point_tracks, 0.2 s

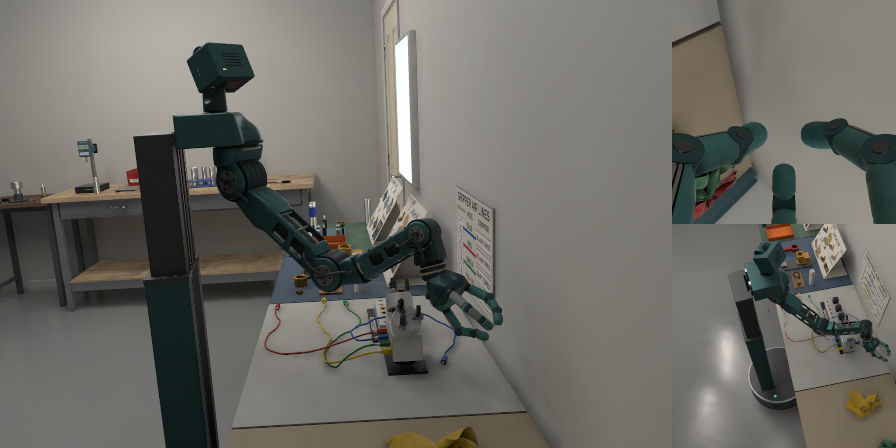R 316 211 1187, 64 58 -51, 37 -81 -46, 31, tips 0 -23 152, 21 12 152, -21 12 152. Base. Camera 646, -6 -98 -20
0: (444.5, 288.1, 1.248)
1: (481.3, 333.7, 1.199)
2: (493.3, 316.0, 1.176)
3: (0.000, -0.023, 0.152)
4: (0.021, 0.012, 0.152)
5: (-0.021, 0.012, 0.152)
base: (0.000, 0.000, 0.000)

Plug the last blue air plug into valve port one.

0: (450.3, 285.6, 1.268)
1: (485.6, 331.1, 1.219)
2: (500.6, 313.2, 1.209)
4: (0.021, 0.013, 0.153)
5: (-0.020, 0.012, 0.152)
